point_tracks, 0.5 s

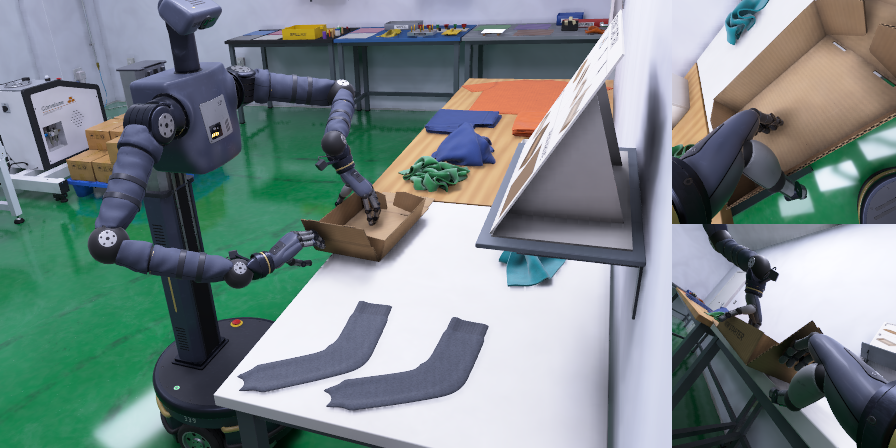R -64 76 1613, 73 27 63, 41 -91 -8, 42, tips 15 19 124, 21 74 125, 4 76 126, -13 76 121, -27 78 109. L 55 -28 1806, -11 85 51, -87 -33 36, 96, tips 15 11 123, 21 -106 124, 4 -107 125, -12 -107 121, -28 -105 102. Base. Camera 1575, -8 -90 -42
0: (275.5, 240.0, 1.538)
1: (306.4, 261.9, 1.615)
2: (315.8, 241.0, 1.610)
3: (0.015, 0.019, 0.124)
4: (0.021, 0.074, 0.125)
5: (0.004, 0.076, 0.126)
6: (-0.013, 0.076, 0.121)
7: (-0.027, 0.078, 0.109)
10: (358.9, 178.1, 1.744)
11: (336.6, 207.5, 1.827)
12: (370.9, 220.2, 1.785)
13: (0.015, 0.011, 0.123)
14: (0.021, -0.106, 0.124)
15: (0.004, -0.107, 0.125)
16: (-0.012, -0.107, 0.121)
17: (-0.028, -0.105, 0.102)
base: (0.000, 0.000, 0.000)

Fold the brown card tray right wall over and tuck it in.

0: (278.7, 238.7, 1.529)
1: (309.1, 260.9, 1.608)
2: (318.7, 239.3, 1.603)
3: (0.015, 0.019, 0.125)
4: (0.022, 0.076, 0.125)
5: (0.004, 0.077, 0.125)
10: (360.2, 181.8, 1.750)
11: (336.4, 209.6, 1.833)
12: (370.3, 223.8, 1.794)
13: (0.015, 0.008, 0.123)
14: (0.021, -0.105, 0.124)
15: (0.004, -0.111, 0.125)
